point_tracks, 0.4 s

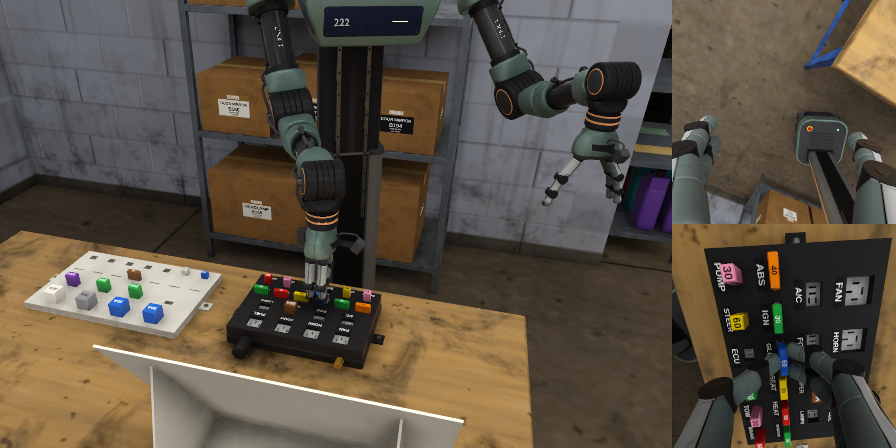R -29 133 1046, -2 90 44, -27 42 -87, 4, tips 0 -11 145, 12 10 147, -12 10 146. L 500 -55 1093, -2 87 49, -98 8 -17, 126, tips 0 75 145, 12 -74 147, -12 -74 147. Base. Camera 678, 1 -87 -48
0: (320.7, 236.5, 0.992)
1: (321.8, 288.0, 1.056)
2: (318.2, 294.4, 1.035)
3: (0.000, -0.011, 0.145)
4: (0.012, 0.010, 0.147)
5: (-0.012, 0.010, 0.146)
10: (595.8, 139.7, 1.035)
11: (548.1, 198.2, 1.080)
12: (613.0, 193.2, 1.106)
13: (0.000, 0.075, 0.145)
14: (0.012, -0.074, 0.147)
15: (-0.012, -0.074, 0.147)
base: (0.000, 0.000, 0.000)

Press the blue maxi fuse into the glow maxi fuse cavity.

0: (321.1, 237.9, 0.995)
1: (321.9, 289.6, 1.057)
2: (318.9, 295.1, 1.040)
3: (0.000, 0.002, 0.139)
4: (0.012, 0.000, 0.143)
5: (-0.012, 0.001, 0.143)
10: (595.9, 139.8, 1.034)
11: (548.1, 198.4, 1.080)
12: (613.0, 193.4, 1.106)
